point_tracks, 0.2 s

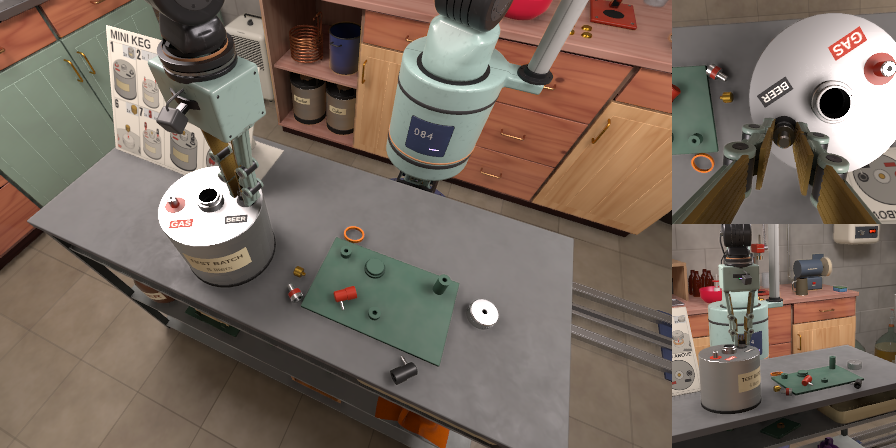R -171 -66 611, -1 57 82, -82 -48 32, 24. Camera 671, 1 -57 -82
0: (225.2, 136.2, 0.513)
1: (250.8, 192.7, 0.604)
2: (233.5, 182.1, 0.618)

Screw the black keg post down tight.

0: (225.3, 136.2, 0.513)
1: (253.5, 194.3, 0.602)
2: (231.0, 180.5, 0.621)
